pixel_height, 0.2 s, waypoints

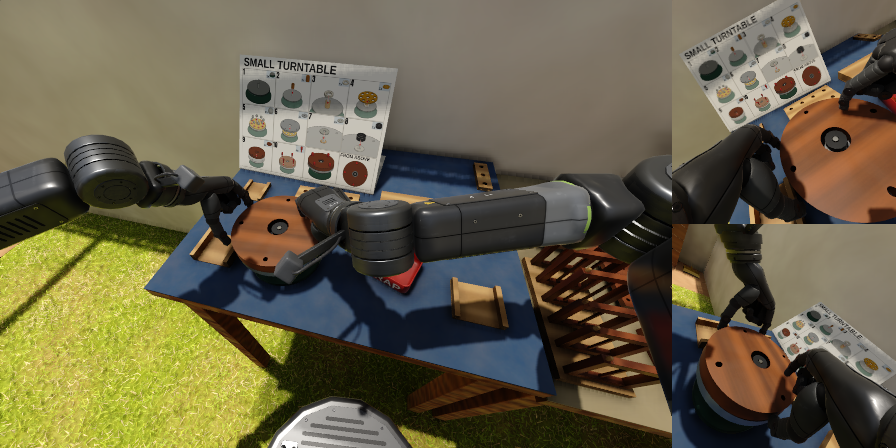R -50 364 299, -17 95 28, -48 -32 82, 39, tips 13 12 123, 15 89 124, 6 44 74, -10 40 66, -22 39 60. L -205 378 335, 22 97 -8, -28 -1 -96, 54, tips 15 0 124, 15 -94 126, 6 -44 73, -10 -41 64, -22 -39 59. Base. Head 6 40. Camera 466, -1 76 65, 100 1 0

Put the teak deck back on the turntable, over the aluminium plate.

R313230103500500500501t502498500m500500500r500500500l500500500 L236220087500501501502t500502500i500499500m500500501r500500501l500500501 B500500500
